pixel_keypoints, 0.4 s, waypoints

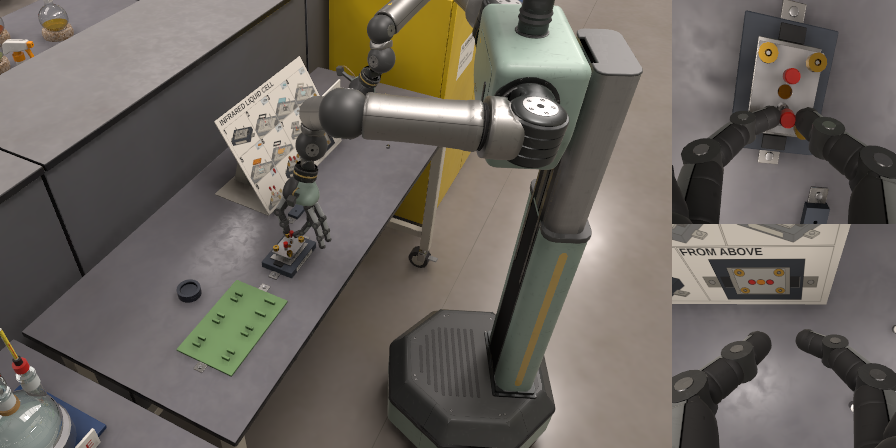R 29 -328 1847, -41 53 74, 42 -61 67, 17, tips 0 -18 145, 23 103 129, 0 16 146, -23 102 130. L -110 17 1559, -22 88 42, -92 -33 20, 9, tips 0 17 144, 23 -89 139, 0 -10 146, -23 -89 139. Base. Camera 1146, 0 -74 -67

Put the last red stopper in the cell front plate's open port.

R526296500505342498512332502t500500500i500499501m500500500r500500500 L461446501452508500459512501t500497499i500500500m500505498r500500500 B500500500
